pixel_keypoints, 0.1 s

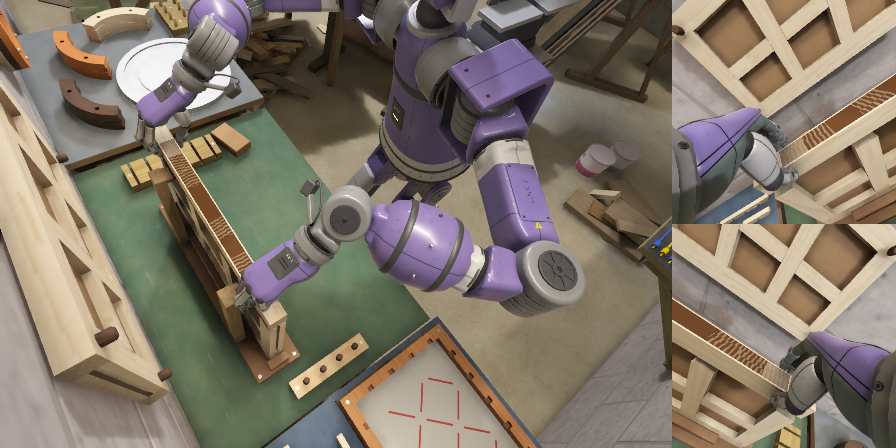R -338 -158 757, -26 56 79, -78 37 -51, 26, tips 16 25 124, 24 66 125, 8 66 125, -10 43 56. L -126 119 633, -27 56 78, 78 -36 52, 26, tips 17 -25 124, 24 -65 125, 11 -65 125, -10 -44 55. Base. Camera 927, 15 -50 -85

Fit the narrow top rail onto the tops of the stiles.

R326314507341382501326388511t507544478i497480493m498478489r500500500 L434554511433599503417611515t504456478i496522492m494523489r500500500 B500500500
